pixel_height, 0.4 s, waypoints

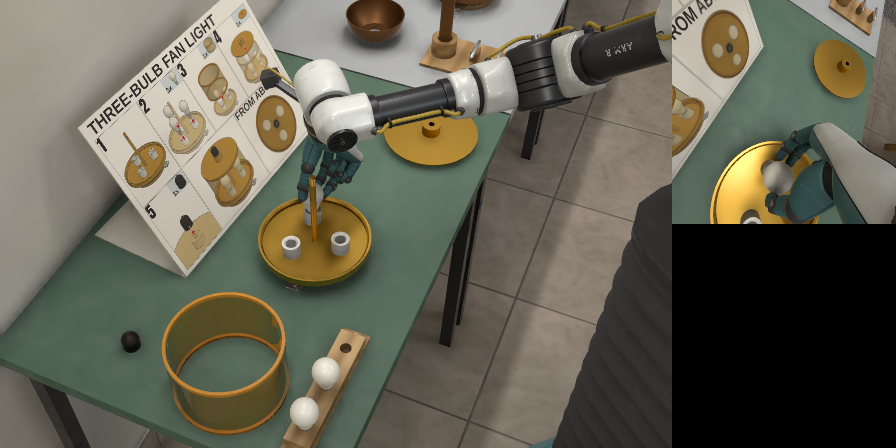R -46 1017 977, -31 88 -35, 51 47 72, 40, tips 15 19 125, 24 74 125, 6 75 126, -10 43 56, -22 42 51. Base. Camera 1115, -1 75 66, 100 1 0

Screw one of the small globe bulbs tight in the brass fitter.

R310189098500399500503t500498499i500500500m500502500r500498506l501498505 B500500500
